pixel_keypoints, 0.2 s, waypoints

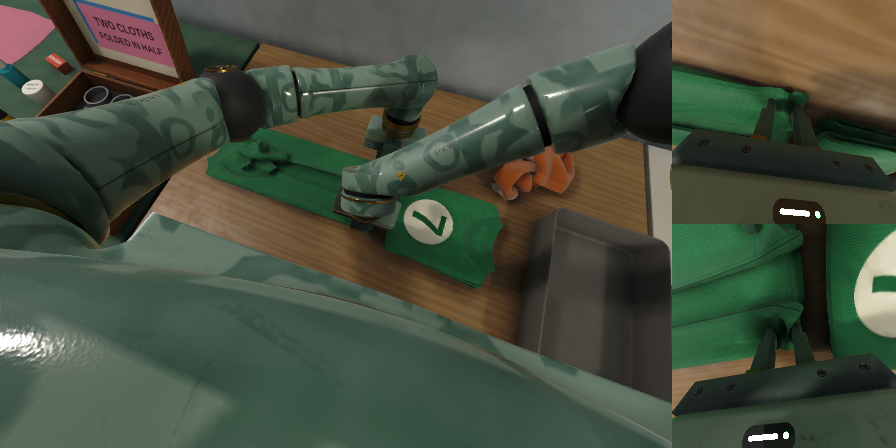R 61 -13 582, 7 17 98, 94 32 -12, 22. L 111 -120 623, -7 54 84, 94 31 -12, 23. Base. Head 20 69. Camera 555, 0 -36 -93

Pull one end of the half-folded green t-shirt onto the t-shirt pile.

R528470506518485504534493505 L558357508553425506538419505 B500500500
